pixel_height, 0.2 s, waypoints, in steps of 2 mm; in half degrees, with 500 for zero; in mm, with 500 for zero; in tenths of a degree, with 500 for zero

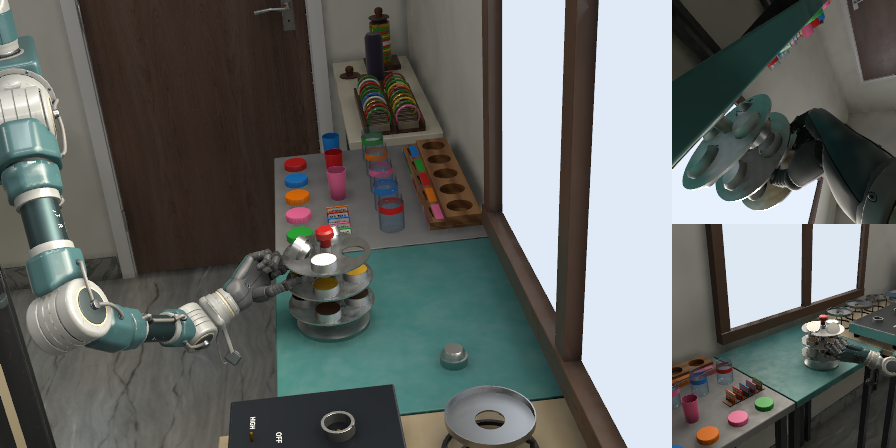R -144 827 1441, 93 -36 -12, 11 -5 99, 36, tips 15 12 124, 15 82 126, 7 44 73, -10 40 63, -22 40 57. Base. Camera 1745, -4 46 89, 100 9 0

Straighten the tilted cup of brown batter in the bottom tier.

Rt500500500i500500500m500499500r500500502l501500501 B500500500
